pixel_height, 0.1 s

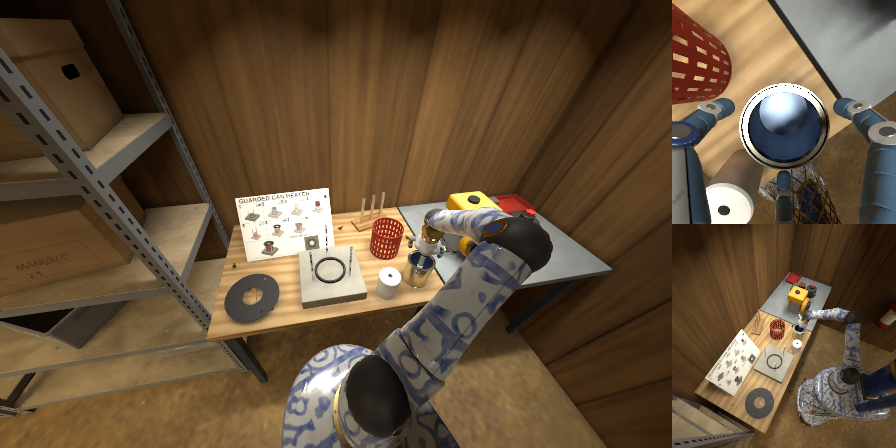R 348 699 584, 13 97 22, 54 12 -84, 115, tips 0 -65 147, 57 33 147, -57 33 147. Base. Camera 842, 0 67 75, 100 0 0

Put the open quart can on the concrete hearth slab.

R420260117500500500489t500504500i495498500m505498500
